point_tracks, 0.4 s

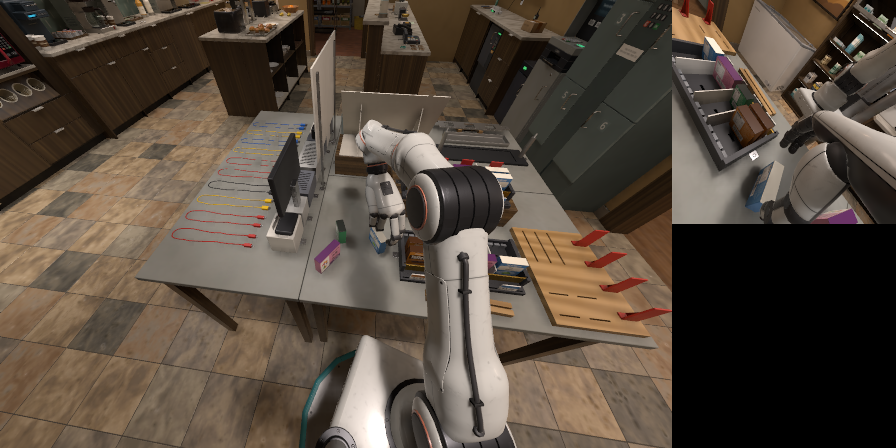R 168 8 778, -1 65 76, 31 73 -61, 99, tips 21 7 176, 34 126 178, 9 127 178, -14 57 93, -30 56 85. Base. Camera 712, 0 -63 -77
0: (390.3, 200.3, 0.687)
1: (376.1, 213.2, 0.814)
2: (391.3, 238.4, 0.742)
3: (0.021, 0.007, 0.176)
4: (0.034, 0.126, 0.178)
5: (0.009, 0.127, 0.178)
6: (-0.014, 0.057, 0.093)
7: (-0.030, 0.056, 0.085)
base: (0.000, 0.000, 0.000)

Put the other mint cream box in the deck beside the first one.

0: (386.2, 201.4, 0.695)
1: (372.7, 213.7, 0.823)
2: (387.9, 238.7, 0.752)
3: (0.021, 0.006, 0.177)
5: (0.009, 0.126, 0.177)
